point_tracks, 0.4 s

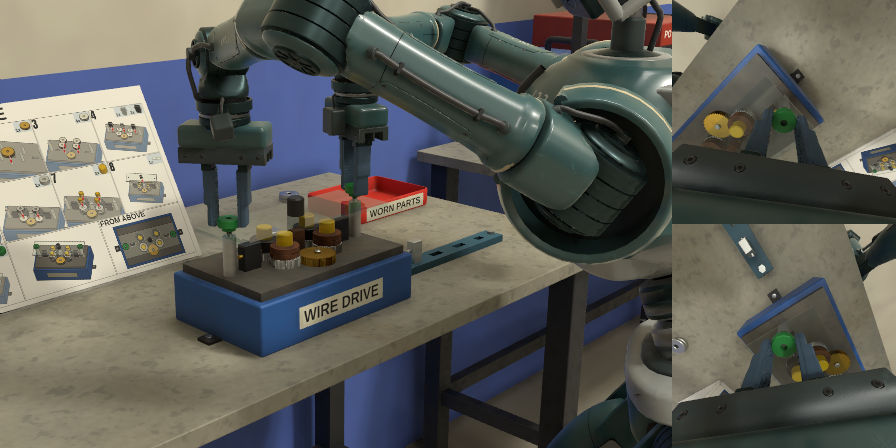R 27 -58 1392, -1 96 29, 45 27 -85, 28. L -138 -10 1231, 0 96 29, -99 -4 15, 28. Base. Camera 514, 0 -96 -29
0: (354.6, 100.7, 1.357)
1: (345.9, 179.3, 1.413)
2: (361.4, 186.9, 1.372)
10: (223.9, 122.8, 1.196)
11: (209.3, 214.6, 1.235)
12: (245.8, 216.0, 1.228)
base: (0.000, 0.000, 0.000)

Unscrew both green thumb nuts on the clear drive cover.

0: (354.6, 100.7, 1.357)
1: (343.6, 178.1, 1.419)
2: (363.9, 188.2, 1.365)
10: (224.1, 122.9, 1.196)
11: (205.6, 214.5, 1.235)
12: (249.7, 216.3, 1.227)
